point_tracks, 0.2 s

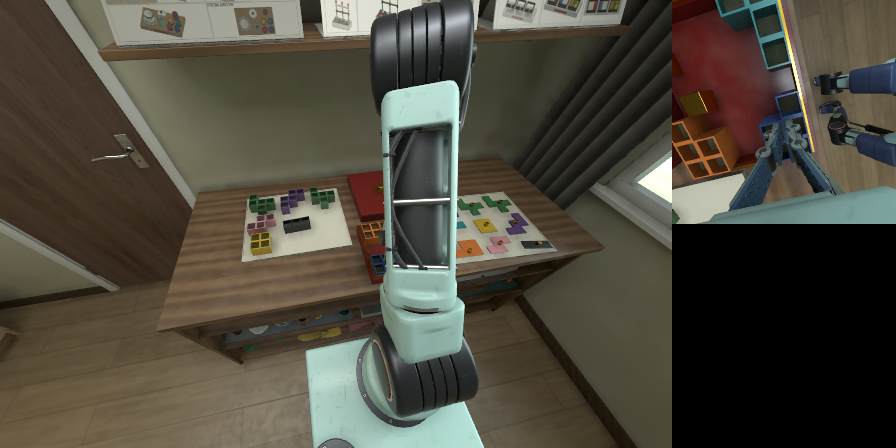R 181 128 768, 0 64 77, 17 76 -63, 6. Base. Camera 733, 0 -64 -77
0: (394.8, 240.0, 0.676)
1: (386.5, 257.1, 0.776)
2: (389.0, 263.6, 0.760)
base: (0.000, 0.000, 0.000)

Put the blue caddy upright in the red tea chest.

0: (394.7, 240.4, 0.678)
1: (385.8, 255.4, 0.783)
2: (389.7, 265.9, 0.757)
